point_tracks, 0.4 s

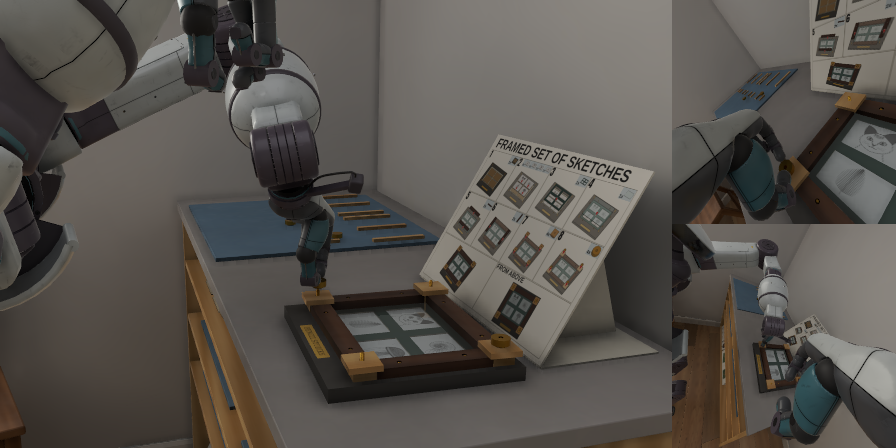R -96 -121 672, -1 97 24, 38 -22 90, 16, tips 24 32 133, 26 84 135, 8 55 93. L -34 90 1150, -1 97 26, -14 26 -96, 8, tips 24 -36 134, 27 -74 136, 9 -56 80. Base. Camera 427, 0 -97 -24
0: (227.5, -46.3, 0.643)
1: (221.2, 92.7, 0.656)
2: (241.1, 90.4, 0.688)
3: (0.024, 0.032, 0.133)
4: (0.026, 0.084, 0.135)
5: (0.008, 0.055, 0.093)
10: (313.3, 206.2, 1.118)
11: (312.0, 283.0, 1.136)
12: (314.9, 277.1, 1.163)
13: (0.024, -0.036, 0.134)
14: (0.027, -0.074, 0.136)
15: (0.009, -0.056, 0.080)
base: (0.000, 0.000, 0.000)

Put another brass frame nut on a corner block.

0: (227.2, -46.4, 0.643)
1: (220.9, 92.6, 0.655)
2: (240.9, 90.3, 0.688)
5: (0.009, 0.055, 0.093)
10: (312.7, 212.4, 1.121)
11: (311.6, 288.6, 1.140)
12: (314.1, 283.3, 1.164)
13: (0.024, -0.038, 0.132)
14: (0.028, -0.071, 0.134)
15: (0.009, -0.056, 0.081)
